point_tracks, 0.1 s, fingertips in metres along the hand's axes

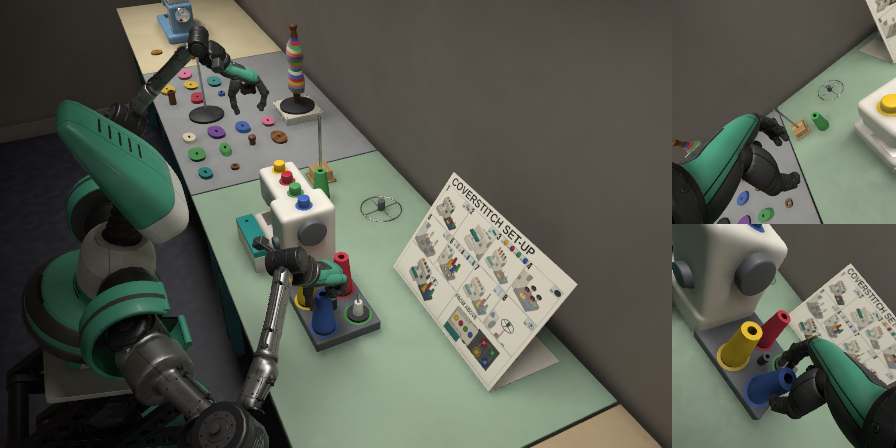R -29 164 1200, 1 77 64, 68 -47 56, 45, tips 15 17 124, 24 77 126, 6 77 125, -10 41 64, -22 40 58. L -239 -319 1486, 0 78 63, -91 26 -32, 50, tips 15 -14 124, 23 -79 125, 7 -79 125, -10 -40 66, -21 -39 60. Base. Camera 1008, 0 -77 -63
0: (320.1, 257.6, 1.123)
1: (311.3, 305.4, 1.181)
2: (331.8, 289.2, 1.218)
3 thumb: (0.015, 0.017, 0.124)
4 index: (0.024, 0.077, 0.126)
5 middle: (0.006, 0.077, 0.125)
6 ring: (-0.010, 0.041, 0.064)
7 little: (-0.022, 0.040, 0.058)
10: (243.1, 64.6, 1.410)
11: (235.4, 109.1, 1.475)
12: (260.0, 104.2, 1.497)
13 thumb: (0.015, -0.014, 0.124)
14 index: (0.023, -0.079, 0.125)
15 middle: (0.007, -0.079, 0.125)
16 ring: (-0.010, -0.040, 0.066)
17 little: (-0.021, -0.039, 0.060)
base: (0.000, 0.000, 0.000)

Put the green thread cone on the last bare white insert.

0: (320.2, 255.9, 1.120)
1: (311.4, 303.9, 1.179)
2: (331.9, 287.8, 1.215)
6 ring: (-0.010, 0.041, 0.066)
7 little: (-0.021, 0.040, 0.059)
10: (244.0, 65.2, 1.411)
11: (236.2, 109.7, 1.476)
12: (260.8, 104.8, 1.498)
16 ring: (-0.010, -0.039, 0.066)
